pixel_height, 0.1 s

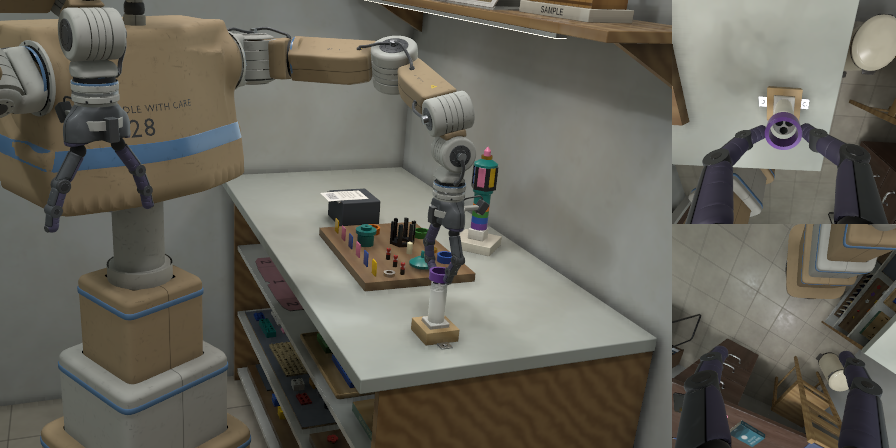R -305 347 990, 0 100 0, 66 0 75, 126, tips 0 -74 146, 0 74 147. L 226 564 1340, 0 100 0, 42 0 -91, 35, tips 0 26 146, 0 -26 146. Base. Camera 701, 2 34 94, 100 -5 0

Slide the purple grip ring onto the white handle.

R101209354500500500500 L440274130500500499485t500487495i500520493 B500500500
